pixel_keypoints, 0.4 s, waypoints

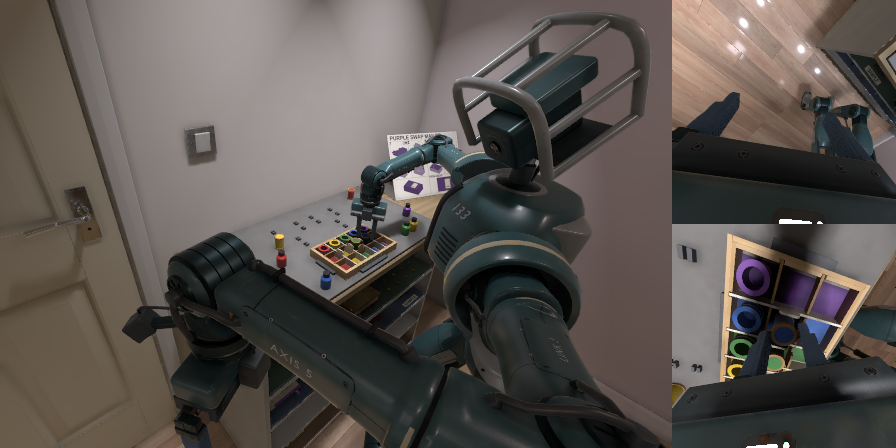R 101 34 1100, -7 86 51, 97 19 -18, 37. L -126 223 398, -8 86 51, 28 -47 84, 110. Base. Camera 650, 8 -86 -51

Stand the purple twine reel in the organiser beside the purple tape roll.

R534462494521506495537511494 B500500500
